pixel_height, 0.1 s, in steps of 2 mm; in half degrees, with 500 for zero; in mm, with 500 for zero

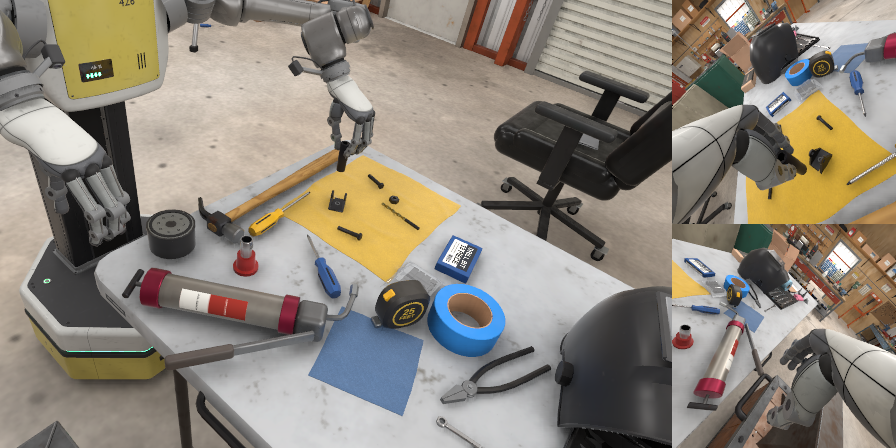R -258 423 484, 1 100 -6, 89 -4 -46, 70, tips 12 8 134, 25 94 136, 7 94 135, -11 95 132. L 99 532 927, 0 100 0, -81 0 59, 15, tips 16 -33 134, 25 -64 136, 6 -65 136, -11 -59 131. Camera 1405, 9 63 77, 99 -15 0

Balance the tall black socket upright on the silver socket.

R087214491t500500499m500499500r500500500 L332152440500502500485t500494499i499504499m500502499r500500500
